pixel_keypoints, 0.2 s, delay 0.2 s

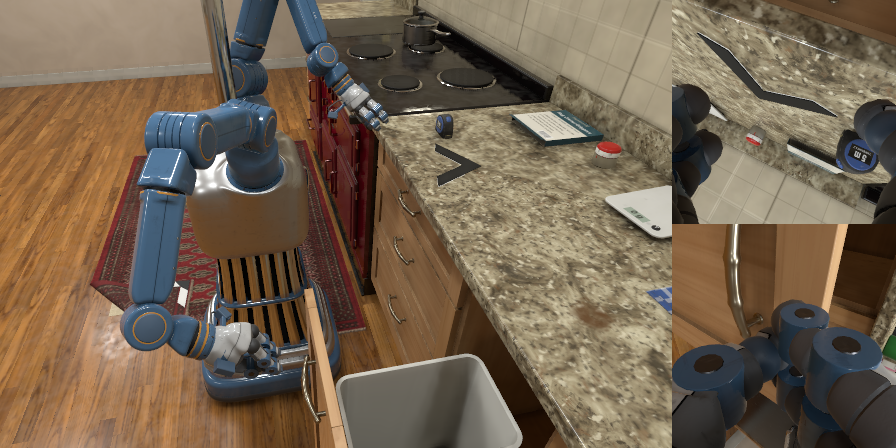R -118 241 770, 80 39 45, 57 -72 -39, 0, tips 0 -7 115, 17 3 117, -18 3 117. L 106 -291 1241, 66 71 24, -18 -15 97, 76, tips 0 50 116, 15 -48 118, -15 -49 118. Camera 1548, -1 -79 -61

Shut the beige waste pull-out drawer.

R379714588440740558444731555t500499501i498503501m502503502 L509297500532348497541344503t500500500i500499500m500500500
